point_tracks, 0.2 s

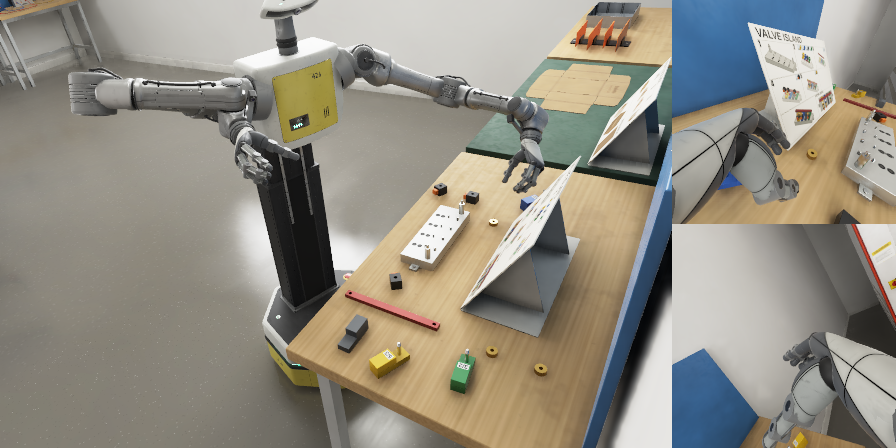R -122 -139 1093, 87 43 -24, -43 41 -80, 104, tips 9 -10 133, 25 112 135, 7 113 135, -11 113 131. L 554 -128 1551, -53 80 28, -36 -51 78, 47, tips 13 -19 134, 25 -83 136, 7 -83 135, -11 -43 71. Base. Camera 935, -11 -81 -57
0: (235.6, 139.3, 1.122)
1: (293.9, 152.0, 1.143)
2: (264.8, 169.5, 1.044)
3: (0.009, -0.010, 0.133)
4: (0.025, 0.112, 0.135)
5: (0.007, 0.113, 0.135)
6: (-0.011, 0.113, 0.131)
10: (535.4, 150.0, 1.517)
11: (504.3, 177.6, 1.577)
12: (517.9, 187.0, 1.524)
13: (0.013, -0.019, 0.134)
14: (0.025, -0.083, 0.136)
15: (0.007, -0.083, 0.135)
16: (-0.011, -0.043, 0.071)
base: (0.000, 0.000, 0.000)

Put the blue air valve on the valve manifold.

0: (235.7, 139.3, 1.122)
1: (293.9, 152.0, 1.143)
2: (264.9, 169.4, 1.044)
10: (535.6, 149.4, 1.514)
11: (505.0, 177.4, 1.576)
12: (518.7, 186.9, 1.523)
13: (0.014, -0.019, 0.134)
15: (0.006, -0.083, 0.136)
